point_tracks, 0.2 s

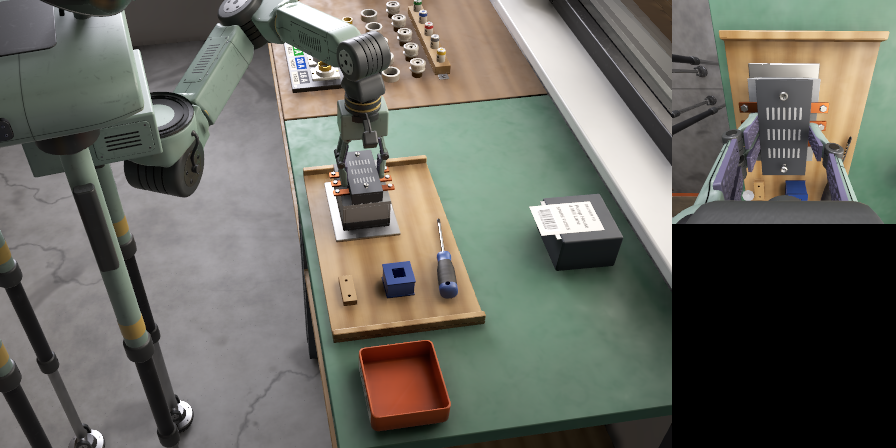R 48 -100 1415, 1 72 69, 99 -11 10, 57. Base. Camera 1012, -1 -72 -69
0: (361.6, 117.3, 1.333)
1: (340.4, 171.9, 1.412)
2: (381.1, 167.6, 1.419)
base: (0.000, 0.000, 0.000)

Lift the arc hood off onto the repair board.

0: (361.6, 114.5, 1.328)
1: (341.6, 169.3, 1.408)
2: (380.0, 165.3, 1.415)
